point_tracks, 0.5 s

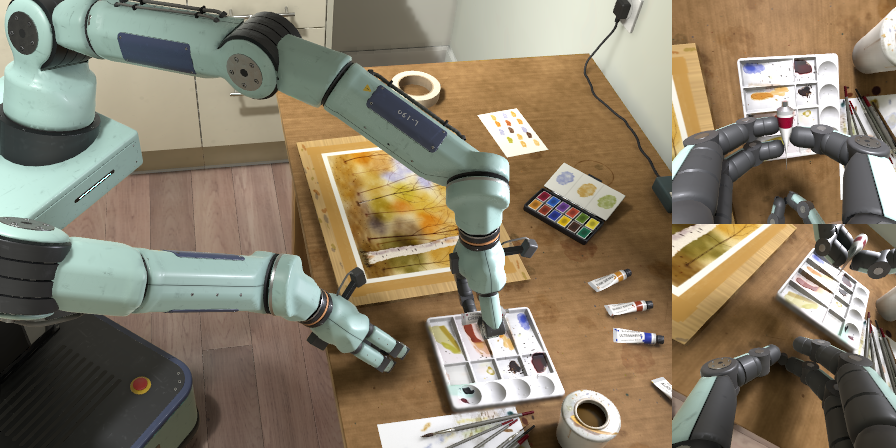R 77 203 1269, 59 43 68, 57 38 -73, 10, tips 0 -16 177, 15 21 178, -15 13 178. L 237 154 1255, 14 75 64, 15 63 -76, 7, tips 0 18 158, 15 -14 160, -15 -11 159. Camera 1077, 4 -69 -72
0: (339.1, 321.7, 1.187)
1: (376.2, 342.3, 1.280)
2: (387.6, 351.5, 1.258)
3: (0.000, -0.016, 0.177)
4: (0.015, 0.021, 0.178)
5: (-0.015, 0.013, 0.178)
10: (479.3, 264.9, 1.177)
11: (483.5, 324.1, 1.244)
12: (478.6, 311.9, 1.265)
13: (0.000, 0.018, 0.158)
14: (0.015, -0.014, 0.160)
15: (-0.015, -0.011, 0.159)

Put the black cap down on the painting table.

0: (339.4, 320.7, 1.187)
1: (376.2, 341.2, 1.281)
2: (388.0, 350.7, 1.258)
3: (0.000, -0.018, 0.177)
4: (0.015, 0.022, 0.178)
5: (-0.015, 0.014, 0.178)
10: (479.2, 264.8, 1.177)
11: (482.8, 322.3, 1.247)
12: (479.2, 313.4, 1.262)
13: (0.000, 0.013, 0.156)
14: (0.015, -0.009, 0.158)
15: (-0.015, -0.007, 0.158)
